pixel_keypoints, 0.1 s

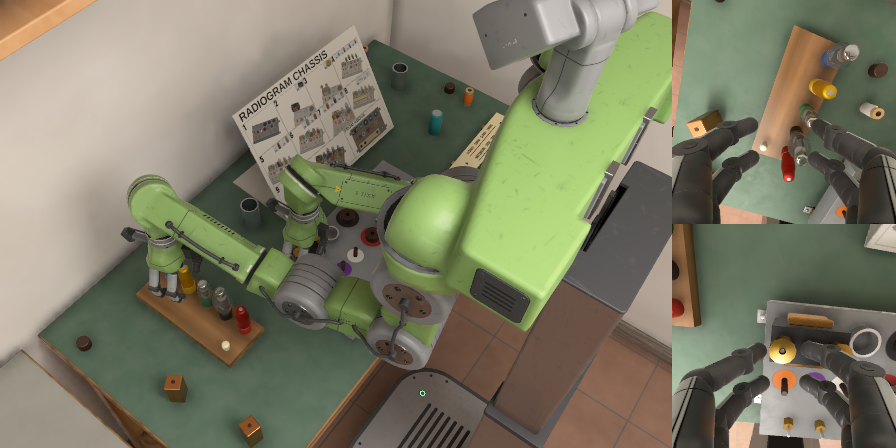R -63 66 1455, -1 59 81, 50 -70 51, 32, tips 18 -24 147, 18 24 147, -18 23 146, -18 -23 146. L -309 109 1347, 0 58 81, 31 -77 56, 50, tips 18 33 147, 18 -33 147, -18 -33 147, -18 33 147. Base. Camera 1341, 1 -59 -81

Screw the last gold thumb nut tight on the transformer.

R469492502469555502474529502t500500500i500500500m500500500r500500500 L332530500353557501335604499t500500500i500500500m500500500r500500500 B500500500
